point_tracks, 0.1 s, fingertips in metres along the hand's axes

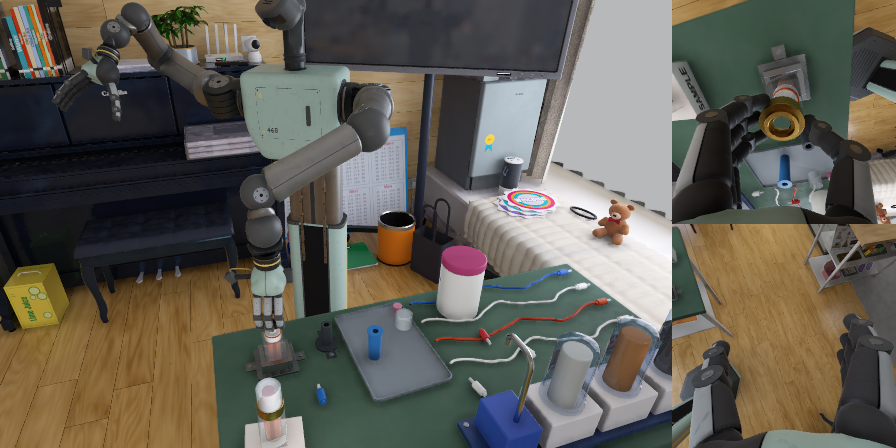R -669 -312 1187, -20 96 -21, -97 -22 -8, 126, tips 0 -75 145, 23 74 147, 0 74 147, -23 74 147. L -148 216 1028, 1 88 48, 2 -48 88, 45, tips 0 30 144, 23 -24 146, 0 -33 147, -23 -23 146. Base. Camera 838, -1 -87 -48
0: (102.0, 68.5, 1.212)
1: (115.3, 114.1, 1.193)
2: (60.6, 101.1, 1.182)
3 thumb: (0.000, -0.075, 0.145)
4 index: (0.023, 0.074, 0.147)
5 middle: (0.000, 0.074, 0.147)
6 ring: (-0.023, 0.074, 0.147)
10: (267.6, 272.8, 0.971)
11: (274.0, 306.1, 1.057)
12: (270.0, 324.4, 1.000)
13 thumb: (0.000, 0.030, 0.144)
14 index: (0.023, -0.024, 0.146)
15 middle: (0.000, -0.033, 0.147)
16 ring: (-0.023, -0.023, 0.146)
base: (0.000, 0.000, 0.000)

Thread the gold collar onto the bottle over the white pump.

0: (102.0, 68.6, 1.212)
1: (115.3, 114.2, 1.193)
2: (60.6, 101.1, 1.182)
10: (267.3, 276.8, 0.983)
11: (273.1, 312.2, 1.061)
12: (270.0, 325.9, 1.017)
13 thumb: (0.000, 0.014, 0.140)
14 index: (0.023, -0.019, 0.144)
15 middle: (0.000, -0.015, 0.144)
16 ring: (-0.023, -0.019, 0.144)
